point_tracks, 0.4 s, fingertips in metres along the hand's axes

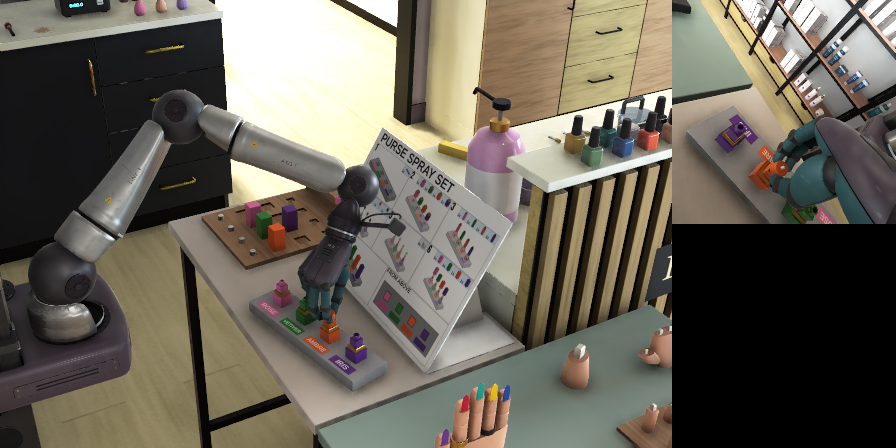R -12 161 1580, -1 86 51, -55 42 -72, 10, tips 16 34 124, 24 61 125, 5 58 125, -10 43 56, -22 41 51. Base. Camera 1033, 1 -86 -51
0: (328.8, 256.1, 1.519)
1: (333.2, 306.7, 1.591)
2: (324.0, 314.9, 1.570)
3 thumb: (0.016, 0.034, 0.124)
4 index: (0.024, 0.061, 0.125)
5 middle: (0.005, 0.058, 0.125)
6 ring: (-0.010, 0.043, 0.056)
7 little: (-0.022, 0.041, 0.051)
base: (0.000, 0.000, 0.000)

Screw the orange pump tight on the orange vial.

0: (328.8, 255.7, 1.519)
1: (333.4, 304.3, 1.597)
2: (323.6, 316.8, 1.564)
3 thumb: (0.015, 0.027, 0.124)
4 index: (0.024, 0.068, 0.126)
5 middle: (0.005, 0.066, 0.125)
6 ring: (-0.011, 0.042, 0.056)
7 little: (-0.021, 0.041, 0.051)
